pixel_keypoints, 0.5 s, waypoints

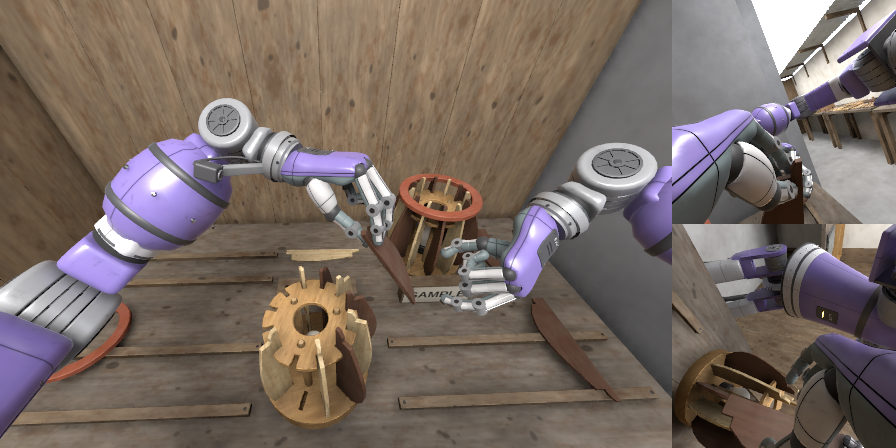R 164 75 373, -78 23 59, -27 72 -64, 44, tips 15 6 121, 15 86 121, 6 44 74, -10 40 66. L 44 13 319, 50 84 21, -81 37 45, 1, tips 15 -39 124, 24 -55 126, 6 -55 125, -10 -43 56. Base. Camera 557, 0 -77 -64

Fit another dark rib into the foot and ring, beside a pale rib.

R742578621662585645652617673t499501498i500500499m500500501r500500500 L415363602467475630476464658t502486495i498506497m499506497r500500500 B500500500
